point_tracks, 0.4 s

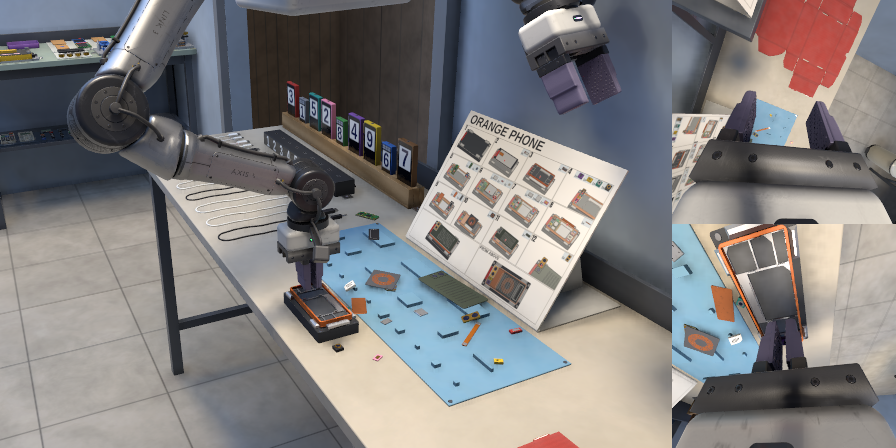R -46 94 1223, 1 91 40, -91 17 -38, 9. L 304 -156 854, 37 93 -5, -76 27 -59, 63. Base. Camera 645, 0 -91 -41
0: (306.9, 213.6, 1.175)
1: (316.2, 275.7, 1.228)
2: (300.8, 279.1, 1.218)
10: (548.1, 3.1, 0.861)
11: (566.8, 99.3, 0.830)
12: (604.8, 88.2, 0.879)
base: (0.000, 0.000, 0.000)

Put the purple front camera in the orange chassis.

0: (295.7, 217.4, 1.191)
1: (304.2, 278.7, 1.244)
2: (290.4, 281.9, 1.234)
10: (548.4, 2.9, 0.860)
11: (567.3, 99.1, 0.829)
12: (605.2, 88.0, 0.878)
